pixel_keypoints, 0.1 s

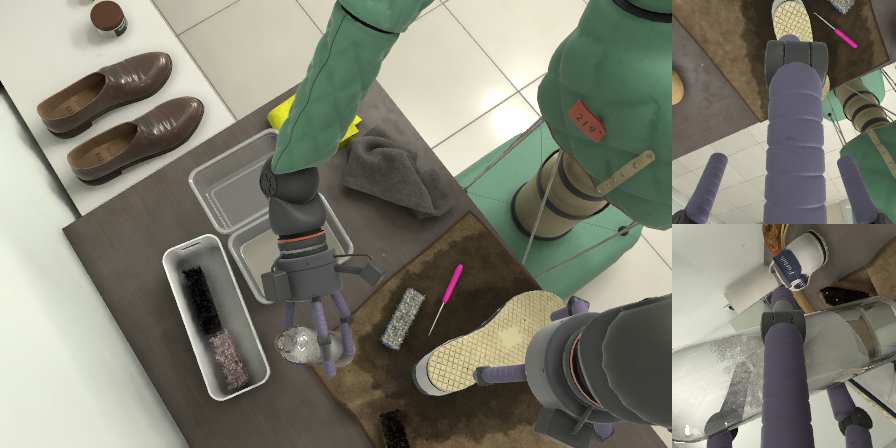R -14 181 777, 19 98 10, -14 -7 99, 67. L 200 147 582, 0 27 96, -57 -79 22, 102. Camera 1706, 0 -27 -96

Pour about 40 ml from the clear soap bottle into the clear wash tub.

R482526523499665526503646507 L748711500660642500738796500
